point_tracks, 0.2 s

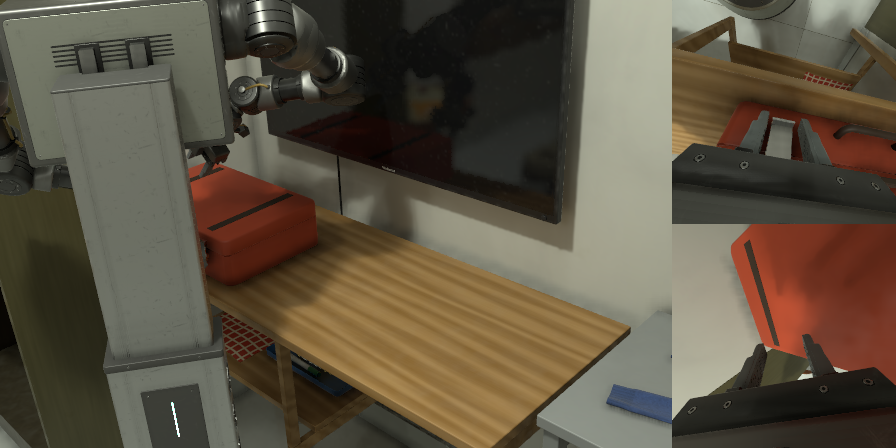R -353 -154 2031, -41 49 77, 57 80 -20, 51. L -339 89 1922, 37 66 65, -69 -28 67, 42. Base. Camera 1727, -7 -89 -44
0: (210.4, 135.9, 1.939)
1: (189.6, 151.9, 2.039)
2: (204.2, 173.6, 2.024)
10: (169.8, 227.4, 1.844)
11: (187.6, 256.1, 1.943)
12: (202.3, 264.0, 1.902)
base: (0.000, 0.000, 0.000)

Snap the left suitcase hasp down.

0: (208.1, 144.5, 1.945)
1: (191.6, 166.5, 2.040)
2: (197.9, 175.9, 2.034)
10: (168.4, 225.9, 1.840)
11: (186.2, 254.8, 1.939)
12: (200.9, 262.7, 1.898)
